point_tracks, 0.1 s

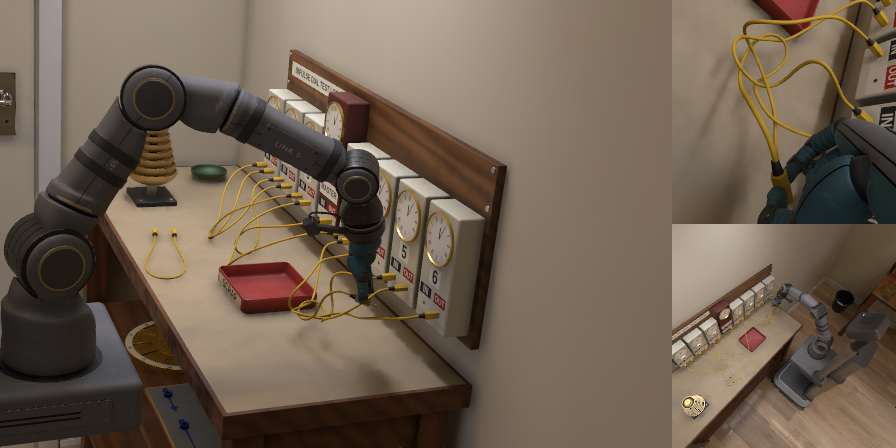R 44 125 1614, 11 99 -7, 5 7 100, 0, tips 16 32 90, 15 52 91, 5 38 52. Base. Camera 760, 9 -94 -33
0: (355.3, 227.1, 1.622)
1: (363.6, 304.4, 1.604)
2: (363.9, 304.2, 1.624)
3: (0.016, 0.032, 0.090)
4: (0.015, 0.052, 0.091)
5: (0.005, 0.038, 0.052)
base: (0.000, 0.000, 0.000)

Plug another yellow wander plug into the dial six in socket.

0: (355.7, 234.1, 1.601)
1: (381.1, 306.3, 1.621)
2: (377.7, 303.0, 1.640)
3: (0.018, 0.053, 0.075)
4: (0.019, 0.032, 0.078)
5: (0.005, 0.037, 0.052)
